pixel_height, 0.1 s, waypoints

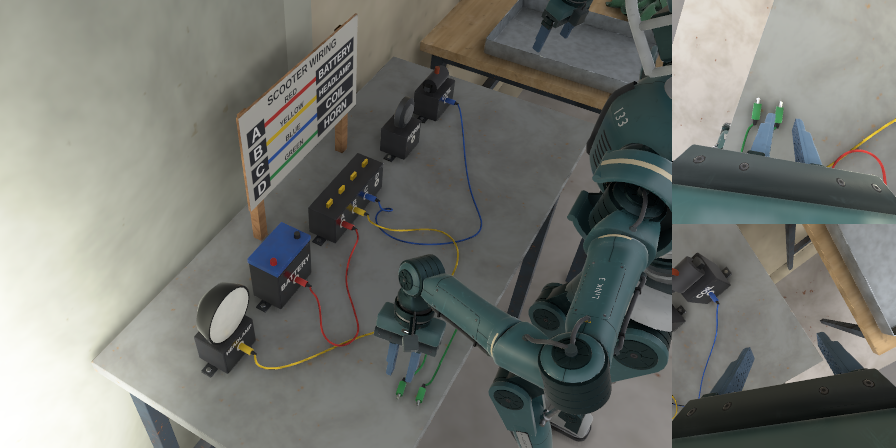R 514 911 1450, -13 98 17, 80 0 60, 88. L 111 1079 645, -12 95 -28, -92 0 40, 25. Base. Camera 1133, 0 73 68, 100 0 0

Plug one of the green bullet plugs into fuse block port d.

R551038221 L401377036499493500500 B500500500
